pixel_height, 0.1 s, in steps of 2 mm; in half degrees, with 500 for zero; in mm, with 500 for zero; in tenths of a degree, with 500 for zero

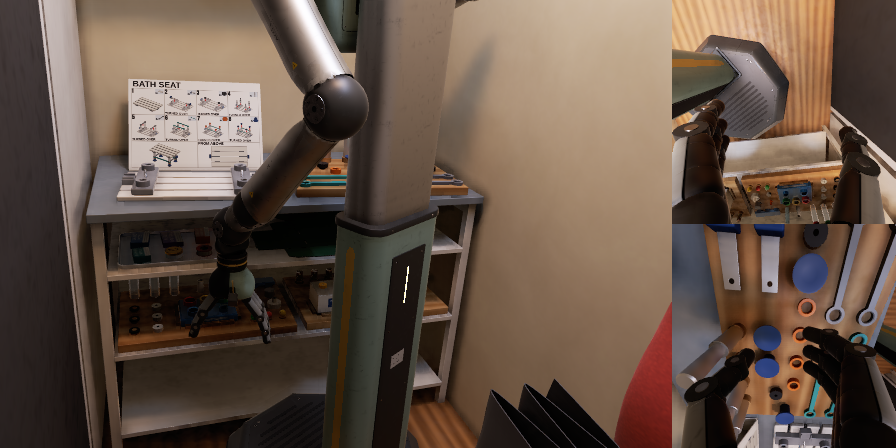R 191 341 1808, 1 100 0, 37 0 -93, 56, tips 0 -44 145, 23 30 147, 0 30 147, -23 30 147. L -179 630 1007, -1 100 -2, -99 -2 -12, 126, tips 0 76 145, 23 -74 147, 0 -74 147, -23 -74 147. Base. Camera 1301, 2 35 94, 100 -6 0

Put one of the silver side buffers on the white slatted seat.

R398133472500454500486t500510500i500495500m500495500r500495500 L230330336 B500500500
